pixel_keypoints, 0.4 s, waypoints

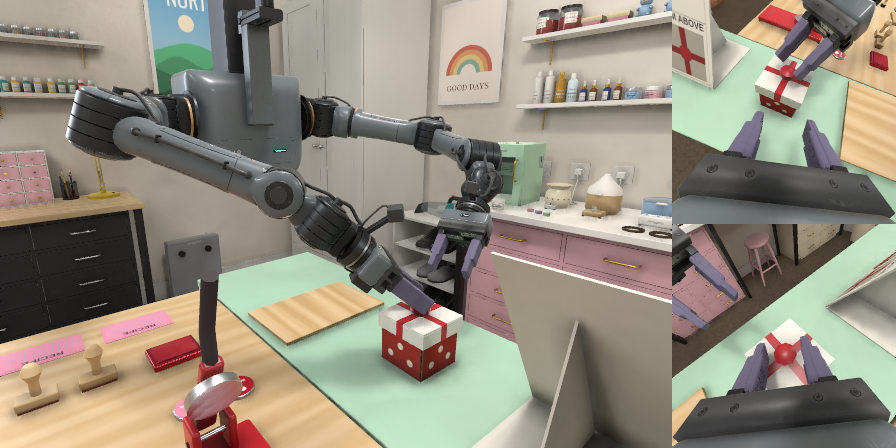R 139 122 653, 77 59 23, 9 26 -96, 46. L 221 82 753, -45 79 -42, -79 -14 59, 56. Base. Camera 407, -2 -97 -25

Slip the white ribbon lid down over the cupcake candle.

R496494467548549470557570467 L635468511599532511636543512
